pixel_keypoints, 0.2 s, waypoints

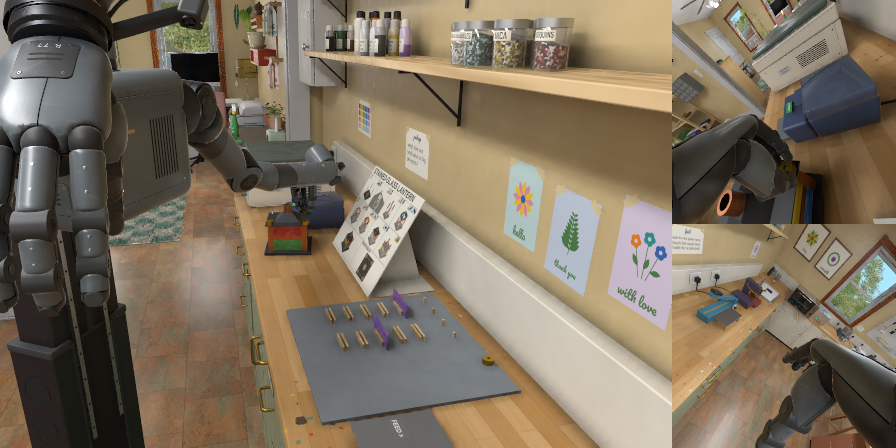R -160 15 357, -1 94 33, 19 32 -93, 96, tips 17 -13 122, 29 106 123, 6 107 125, -18 107 121. L -101 -52 1823, 0 94 33, 61 26 -75, 15, tips 17 -30 124, 25 -61 124, 6 -62 124, -13 -41 59. Base. Camera 660, 0 -95 -32

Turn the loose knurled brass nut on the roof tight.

R230251500t500500500 L469424500470476502467474497t503470488i499514495m500513494r500499499
